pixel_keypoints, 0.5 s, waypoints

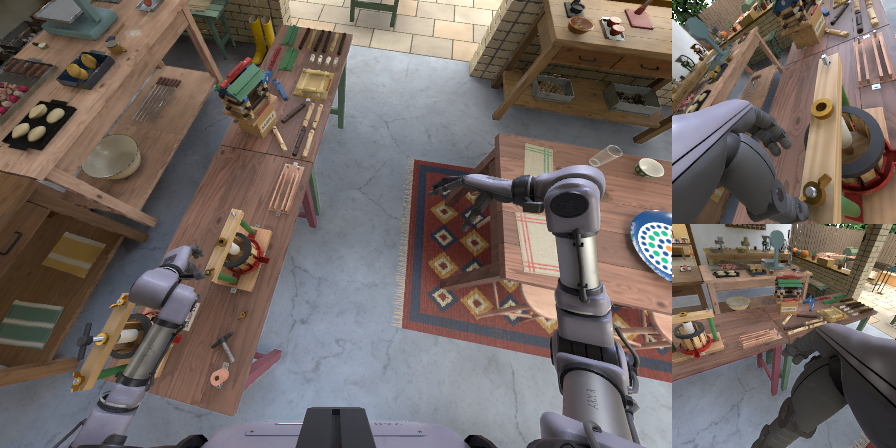R 292 -38 576, -42 55 72, -51 -80 31, 96, tips 15 -12 123, 26 105 124, 5 106 125, -16 106 122, -40 102 103. L -449 130 739, 1 37 93, 39 85 -35, 60, tips 12 -2 124, 23 -77 125, 5 -77 125, -11 -40 66, -27 -38 59. Base. Head 0 69. Camera 981, 0 -36 -93

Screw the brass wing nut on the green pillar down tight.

R653426501626502501596450500t500500500 L338544497364569503361546492t500456492i500500500m500500499r500500500l500500500 B500500500
